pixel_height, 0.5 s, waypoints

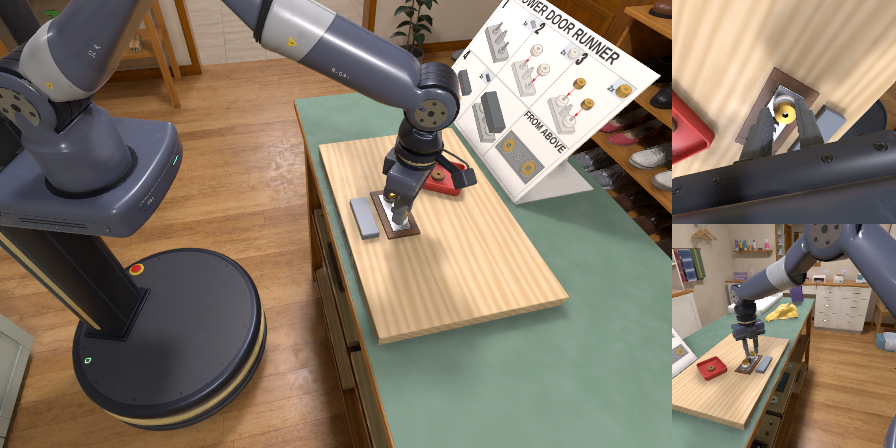R 127 498 451, -2 100 0, -50 -1 -86, 26. Base. Camera 567, 1 77 64, 100 -2 0

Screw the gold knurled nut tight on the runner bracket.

R402210068499605500490 B500500500
